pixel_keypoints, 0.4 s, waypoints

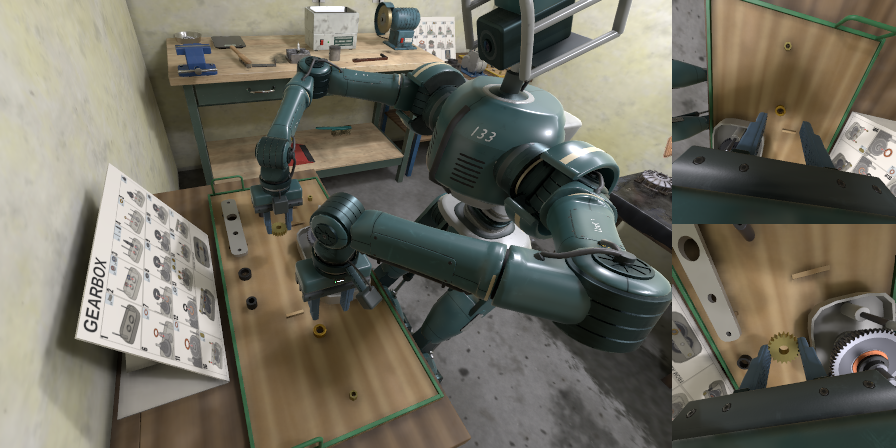R -143 6 828, -7 74 67, 93 -20 31, 38. L -11 148 589, -7 73 68, -93 20 -31, 46. Base. Camera 676, 7 -73 -68

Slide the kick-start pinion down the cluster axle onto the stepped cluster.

R491442398478509410497503408 L497557500475630500510615500 B500500500
